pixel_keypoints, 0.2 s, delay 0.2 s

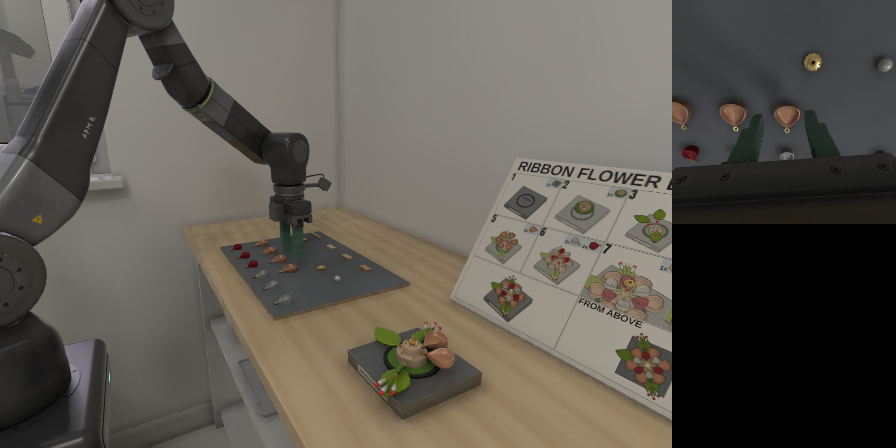R -100 60 883, 1 96 26, 57 21 -79, 43. Base. Camera 346, -1 -96 -27

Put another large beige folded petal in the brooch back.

R454468503449538503462550504 B500500500
